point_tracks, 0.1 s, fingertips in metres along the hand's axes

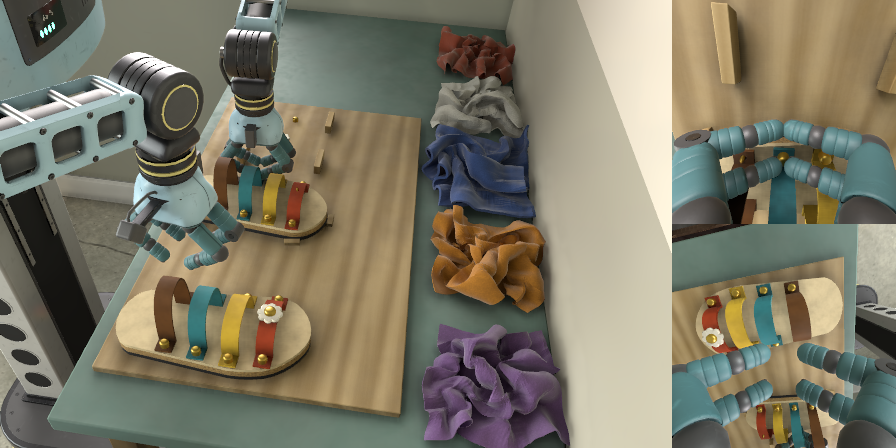R -179 40 707, -4 73 68, -95 -24 20, 20, tips 19 -18 109, 19 18 109, -19 18 109, -19 -18 109. L -129 -82 996, -3 73 68, 100 9 -4, 0, tips 18 6 108, 19 -7 108, -19 -9 108, -19 8 107. Base. Camera 663, 4 -72 -69
0: (170.6, 178.2, 0.625)
1: (200.6, 260.6, 0.703)
2: (170.9, 252.3, 0.711)
3 thumb: (0.019, -0.018, 0.109)
4 index: (0.019, 0.018, 0.109)
5 middle: (-0.019, 0.018, 0.109)
6 ring: (-0.019, -0.018, 0.109)
10: (254.5, 113.8, 0.915)
11: (264.5, 175.3, 0.996)
12: (252.8, 174.3, 0.997)
13 thumb: (0.018, 0.006, 0.108)
14 index: (0.019, -0.007, 0.108)
15 middle: (-0.019, -0.009, 0.108)
16 ring: (-0.019, 0.008, 0.107)
base: (0.000, 0.000, 0.000)

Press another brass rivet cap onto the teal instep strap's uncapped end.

0: (170.3, 177.8, 0.625)
1: (200.5, 260.4, 0.703)
2: (170.8, 252.1, 0.711)
5 middle: (-0.019, 0.017, 0.109)
6 ring: (-0.019, -0.017, 0.109)
10: (254.4, 111.8, 0.911)
11: (264.6, 173.2, 0.993)
12: (252.8, 172.2, 0.994)
14 index: (0.019, -0.005, 0.107)
15 middle: (-0.019, -0.006, 0.107)
16 ring: (-0.019, 0.006, 0.108)
